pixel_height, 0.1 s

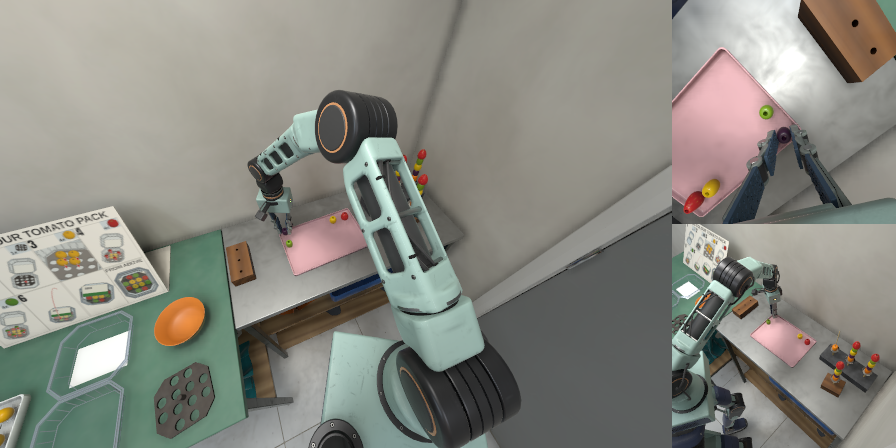R -189 661 487, 0 100 0, -100 0 5, 23. Camera 717, 0 79 61, 100 0 0

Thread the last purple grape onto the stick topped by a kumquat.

R285219098500500500496
